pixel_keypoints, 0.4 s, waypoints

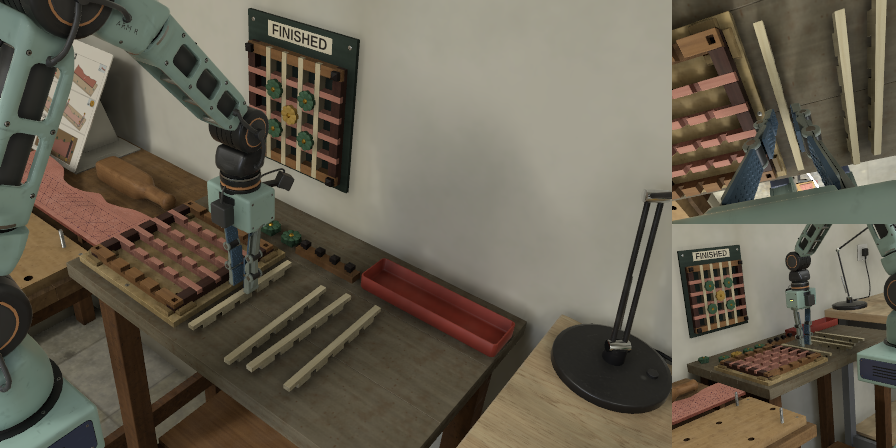R -159 90 1085, -6 84 54, 78 38 -50, 23. Base. Camera 725, 5 -84 -55

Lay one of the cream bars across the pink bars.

R406509514400586513416602513 B500500500
